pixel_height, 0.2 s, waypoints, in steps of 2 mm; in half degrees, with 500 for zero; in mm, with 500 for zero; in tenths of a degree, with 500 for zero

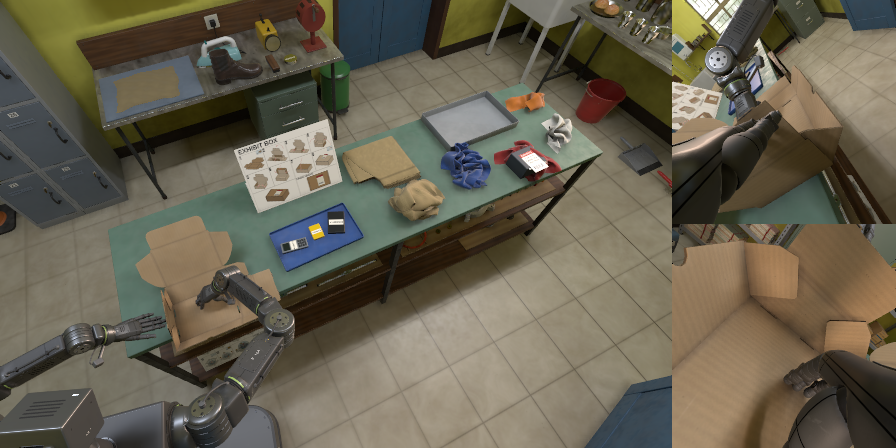R -488 1344 480, -3 100 1, -97 -2 -25, 81, tips 13 -8 103, 18 88 105, 4 90 105, -11 90 102, -23 88 85. L -673 1241 323, 2 100 2, -83 3 -55, 23, tips 47 -87 62, 22 -120 82, 3 -126 89, -14 -119 86, -34 -103 71. Base. Camera 2177, -1 85 53, 100 1 0

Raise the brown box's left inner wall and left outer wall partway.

R215304411499499497489t501501501i500502499m503487502r501499501l499500500 L134342465502497498501t499500500i500500500m501496493r500498497l500501501 B500500500
